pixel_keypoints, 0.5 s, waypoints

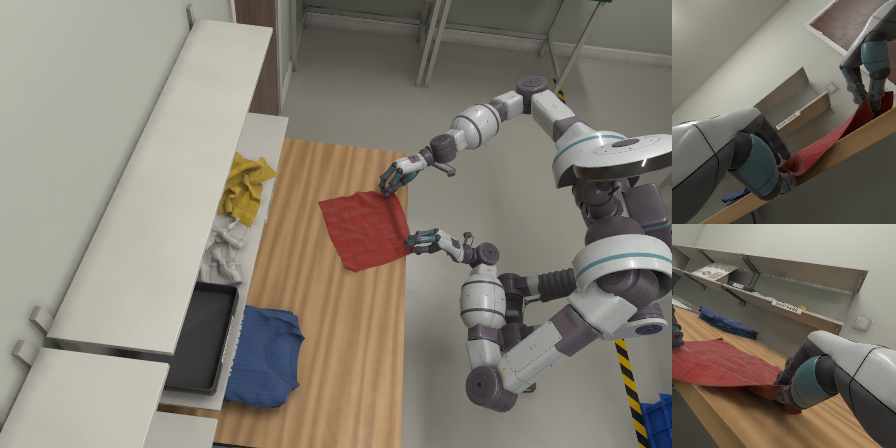R 184 -119 1796, -58 71 39, -70 -19 -69, 0, tips 20 50 154, 33 61 155, 6 62 155. L 255 75 1698, -94 20 28, 34 55 77, 24, tips 22 -34 153, 30 -78 155, 6 -78 154. Base. Camera 2194, 7 -58 -81

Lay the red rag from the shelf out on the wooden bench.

R571411500t504528489i496483492m501490495 L609522499574533494573529505t501482495i500513496m500508498 B500500500
